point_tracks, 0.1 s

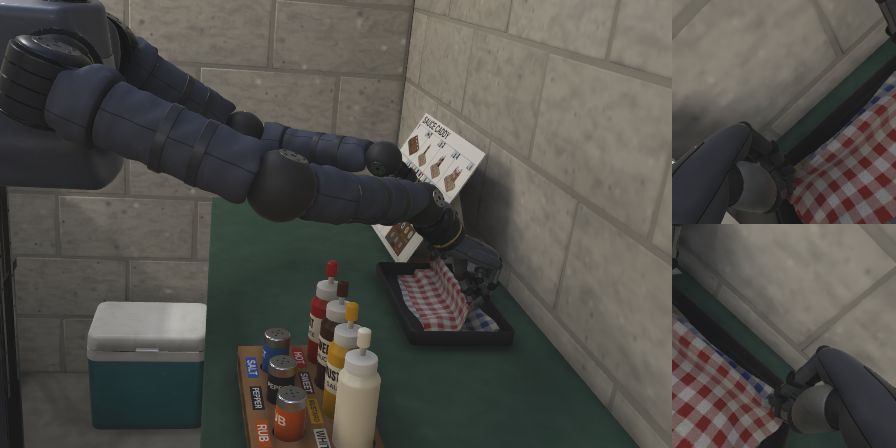R 243 129 1316, 4 93 37, 96 -15 26, 0, tips 15 43 124, 23 49 125, 5 50 127, -10 43 56, -22 42 51. L 208 57 1513, 5 94 33, -100 4 3, 0, tips 15 -43 123, 20 -57 126, 4 -54 125, -12 -50 121, -28 -52 109. Base. Camera 605, 9 -94 -33
0: (474.2, 233.2, 1.272)
1: (467.4, 297.1, 1.313)
2: (477.7, 295.1, 1.318)
3: (0.015, 0.043, 0.124)
4: (0.023, 0.049, 0.125)
5: (0.005, 0.050, 0.127)
6: (-0.010, 0.043, 0.056)
7: (-0.022, 0.042, 0.051)
10: (437.0, 194.8, 1.473)
11: (432.4, 251.5, 1.513)
12: (442.3, 251.1, 1.512)
13: (0.015, -0.043, 0.123)
14: (0.020, -0.057, 0.126)
15: (0.004, -0.054, 0.125)
16: (-0.012, -0.050, 0.121)
17: (-0.028, -0.052, 0.109)
base: (0.000, 0.000, 0.000)

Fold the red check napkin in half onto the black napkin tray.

0: (477.7, 236.5, 1.274)
1: (471.6, 300.2, 1.315)
2: (481.8, 298.1, 1.320)
3: (0.018, 0.063, 0.116)
4: (0.021, 0.040, 0.121)
5: (0.005, 0.037, 0.119)
7: (-0.021, 0.042, 0.051)
10: (440.1, 197.6, 1.475)
11: (435.7, 254.1, 1.516)
12: (445.6, 253.6, 1.515)
13: (0.017, -0.058, 0.117)
14: (0.020, -0.044, 0.121)
15: (0.005, -0.051, 0.123)
16: (-0.012, -0.051, 0.121)
